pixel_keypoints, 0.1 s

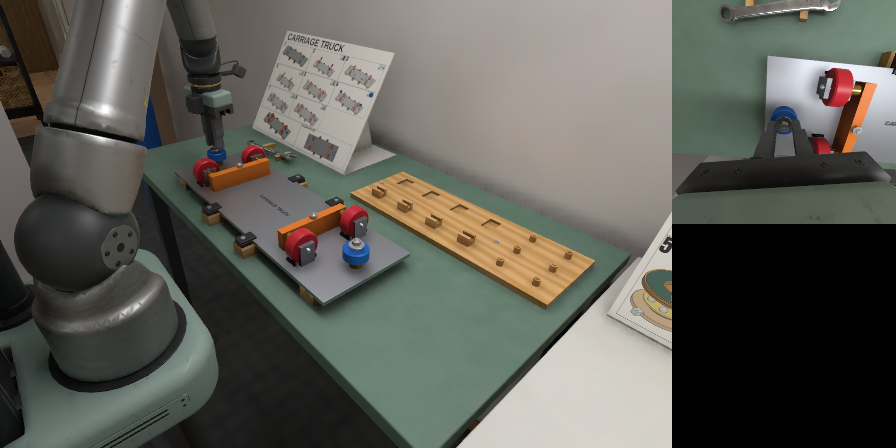R -281 -191 951, -1 83 55, 77 36 -53, 22. Base. Camera 423, 1 -84 -55

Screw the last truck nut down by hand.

R371298500370374493389377507
